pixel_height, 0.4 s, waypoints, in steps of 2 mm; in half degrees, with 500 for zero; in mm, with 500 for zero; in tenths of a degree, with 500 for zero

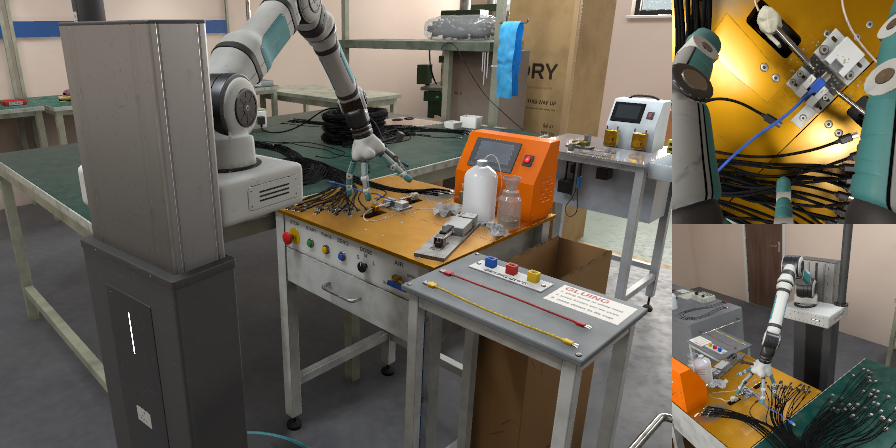R 119 439 1596, 30 95 4, -83 28 -48, 158, tips 0 -90 147, 110 -36 132, 53 73 147, -53 72 147, -112 -36 130. Base. Camera 1277, 0 33 94, 100 1 0

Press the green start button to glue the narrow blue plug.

R376181422499499506486t500512500i503499496m494492500r506492500l499500499 B499500500
